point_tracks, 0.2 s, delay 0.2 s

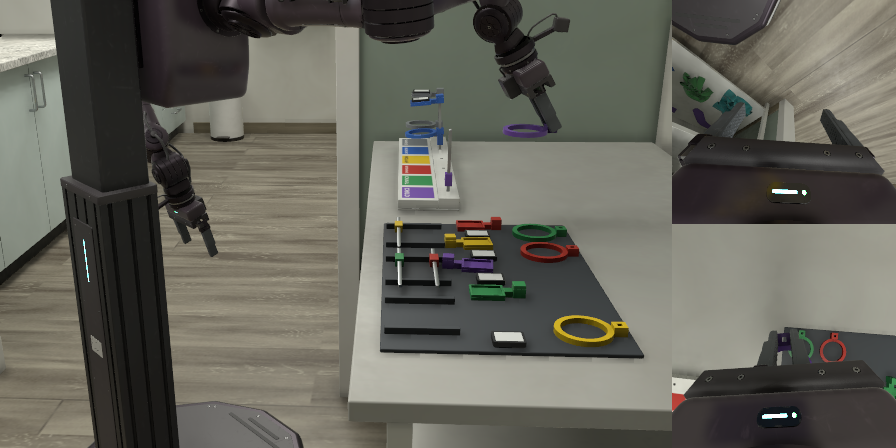R 375 -178 1362, 51 79 33, 9 33 -94, 17. L -333 49 1894, 23 84 50, -66 -24 71, 110. Base. Camera 1305, -1 -94 -33
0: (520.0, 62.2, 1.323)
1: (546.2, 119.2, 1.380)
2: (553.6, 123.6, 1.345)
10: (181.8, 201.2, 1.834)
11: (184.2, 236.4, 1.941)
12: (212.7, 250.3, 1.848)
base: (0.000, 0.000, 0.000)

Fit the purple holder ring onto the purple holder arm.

0: (512.5, 59.0, 1.337)
1: (540.7, 116.8, 1.384)
2: (544.2, 119.1, 1.365)
10: (181.8, 201.3, 1.834)
11: (184.2, 236.4, 1.941)
12: (212.7, 250.4, 1.848)
